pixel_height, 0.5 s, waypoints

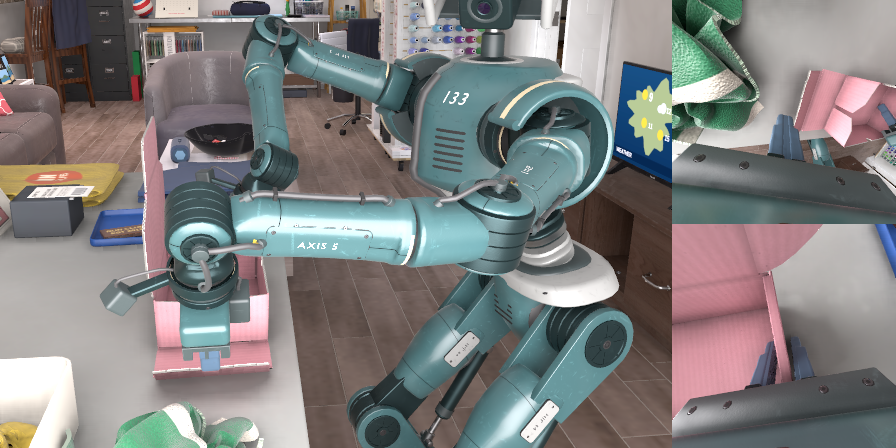R -209 460 1155, -54 84 3, -16 -14 98, 21. L -140 405 744, -7 90 43, -13 -43 89, 0. Base. Camera 485, 0 32 95, 100 0 0

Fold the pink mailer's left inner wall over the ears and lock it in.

R209272016499501501500 L212384029500500500500 B500500500
